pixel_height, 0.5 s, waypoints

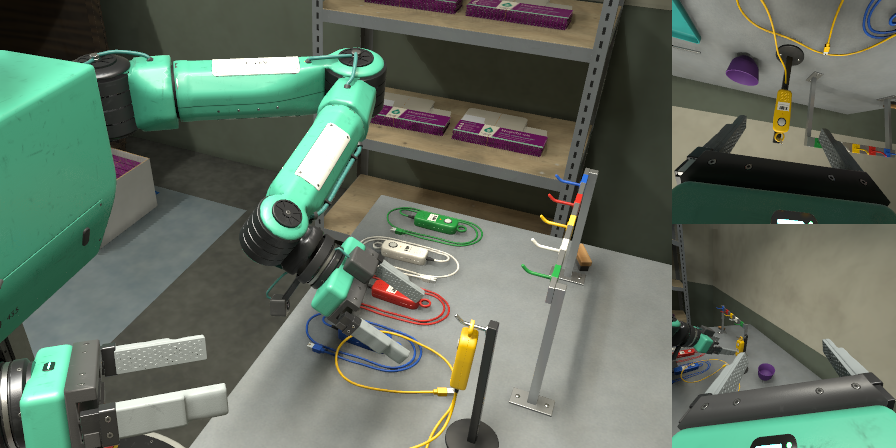R -104 396 368, 95 7 31, 31 -43 -85, 110. L 95 603 652, 82 53 -22, 26 0 96, 107. Camera 805, 0 57 82, 100 -1 0

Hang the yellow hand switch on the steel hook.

R199372409500500500500 L385308216500500500503
